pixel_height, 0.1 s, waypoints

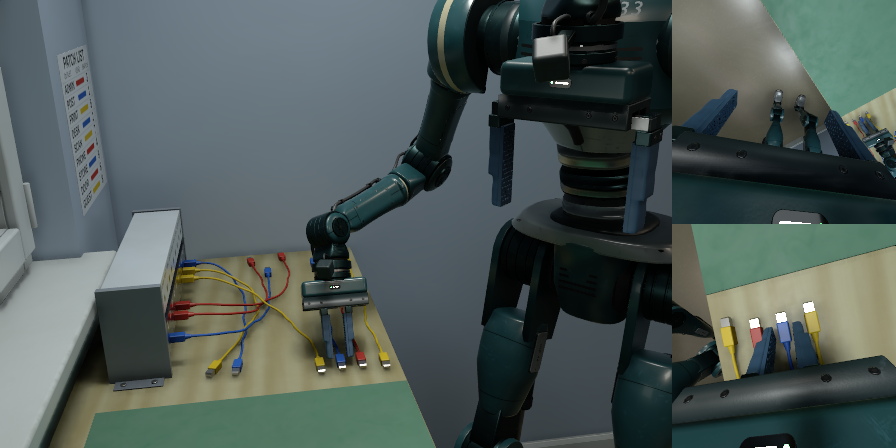R -15 592 1039, 6 87 -50, -99 0 -13, 23. L 191 189 573, 0 100 0, -73 0 68, 110. Base. Camera 615, -1 33 94, 100 4 0

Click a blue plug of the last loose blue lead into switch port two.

R339354015500500500500 L563202426 B500500500
